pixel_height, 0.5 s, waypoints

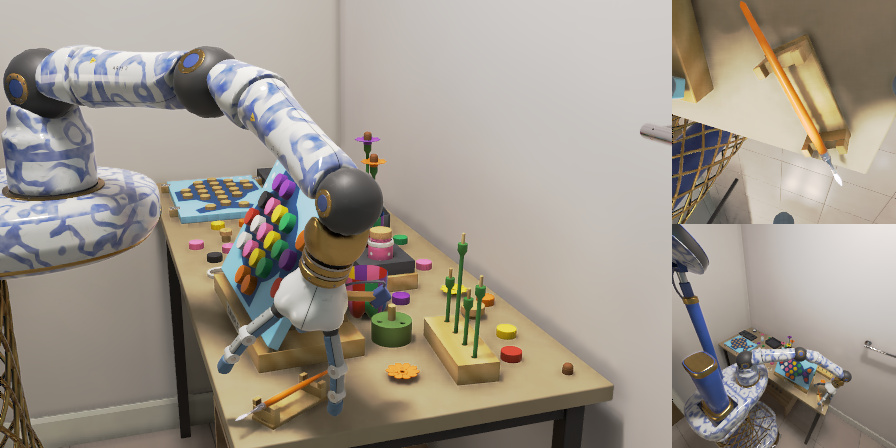R -63 469 901, -30 92 26, -19 21 -96, 142, tips 0 -82 146, 71 41 146, -71 41 147. Base. Camera 535, 0 30 95, 100 1 0

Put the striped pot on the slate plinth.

R286298152500500500469t500518500i480489500m518489500 B500500500
